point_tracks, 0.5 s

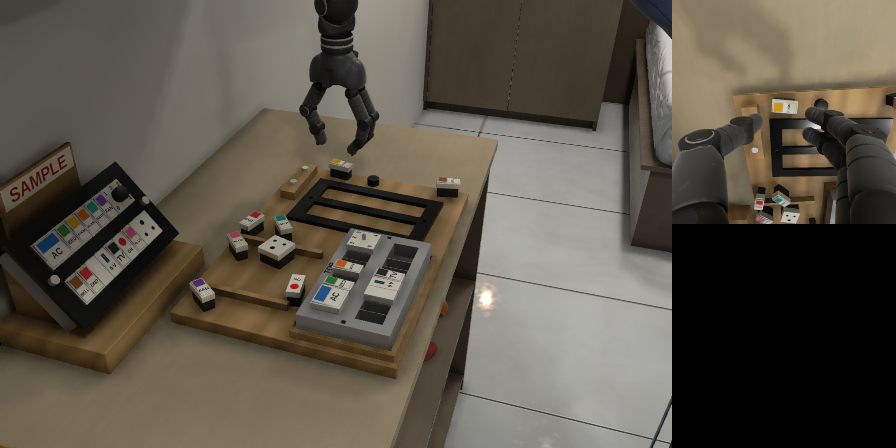R 5 -169 1357, 2 85 53, 89 23 -39, 54, tips 0 -39 177, 15 37 178, -15 37 178. Base. Camera 697, -1 -84 -54
0: (336.6, 78.9, 1.293)
1: (321.1, 134.1, 1.371)
2: (354.5, 140.7, 1.342)
3: (0.000, -0.039, 0.177)
4: (0.015, 0.037, 0.178)
5: (-0.015, 0.037, 0.178)
base: (0.000, 0.000, 0.000)

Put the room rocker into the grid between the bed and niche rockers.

0: (335.6, 86.8, 1.308)
1: (320.1, 140.7, 1.387)
2: (353.1, 147.6, 1.358)
